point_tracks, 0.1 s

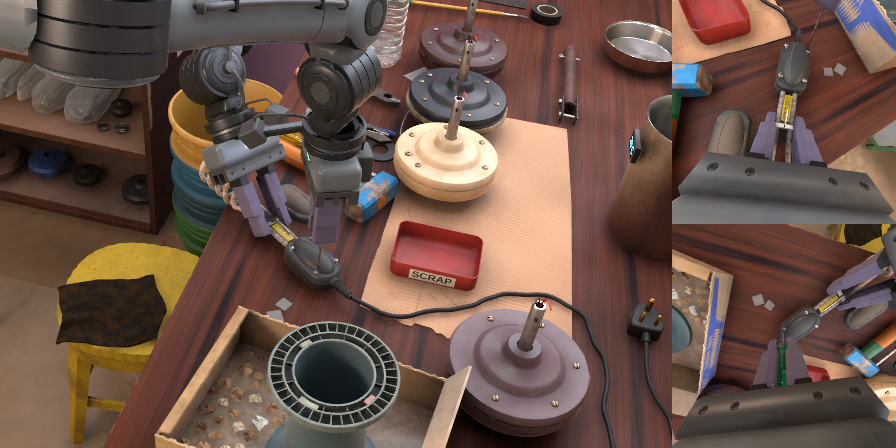R -16 4 1011, -10 75 66, -20 -66 72, 13. L -88 -2 1137, 35 92 17, -75 39 -54, 25. Camera 782, 9 -74 -66
0: (331.0, 145.4, 0.932)
1: (324.4, 235.5, 0.999)
2: (319.2, 217.3, 1.023)
10: (236.5, 137.4, 1.116)
11: (256.1, 227.7, 1.125)
12: (282.6, 214.8, 1.150)

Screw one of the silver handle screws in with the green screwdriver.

0: (330.4, 143.1, 0.930)
1: (323.0, 230.0, 1.002)
2: (319.3, 218.7, 1.016)
10: (236.6, 137.7, 1.116)
11: (263.7, 224.4, 1.132)
12: (275.5, 218.7, 1.142)
